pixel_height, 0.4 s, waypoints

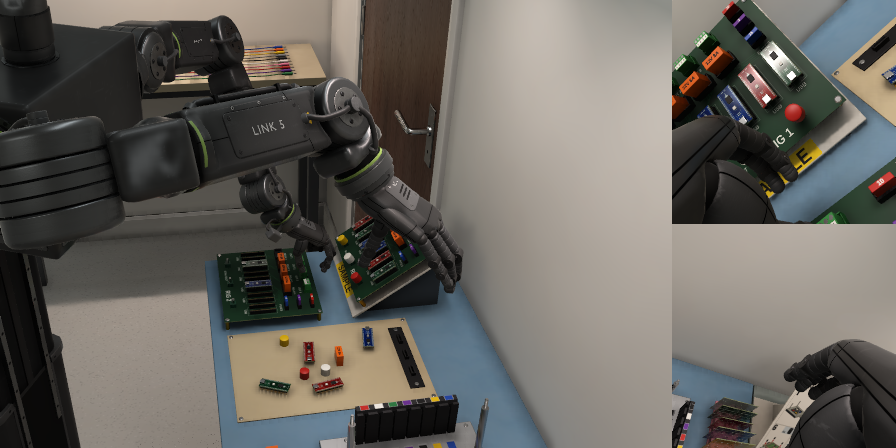R 97 518 728, 0 100 0, 97 0 -24, 81, tips 13 -10 103, 18 89 104, 3 90 105, -11 90 102, -24 88 86. L -18 945 1320, 1 100 1, -98 1 -22, 30, tips 13 -18 105, 20 -61 105, 5 -61 105, -8 -35 53, -18 -34 48. Base. Camera 1020, 2 54 84, 100 -3 0

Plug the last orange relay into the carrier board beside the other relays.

R406266502500500500500 L336325067500505500501t500500500i500500500m500500500r500501502l500501502 B500500500
